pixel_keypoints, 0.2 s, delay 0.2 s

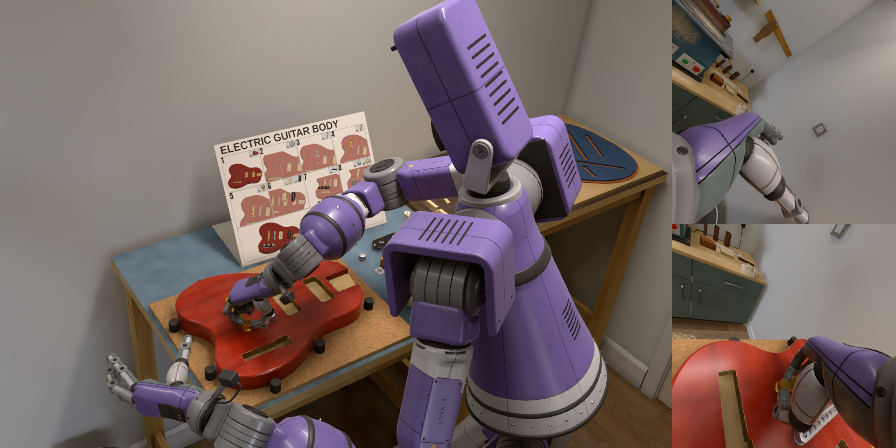R -185 215 1607, -5 81 58, -98 -16 15, 5, tips 17 33 106, 18 60 108, 6 45 64, -10 42 56. L -290 200 1198, -32 -57 76, 95 -25 21, 96, tips 15 12 123, 21 -106 124, 4 -106 125, -13 -107 122. Base. Camera 1181, 5 -81 -58

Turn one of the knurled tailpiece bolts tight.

R412587499414656496410648502t501505498i501494497m500500500r500500501 L326775500 B500500500
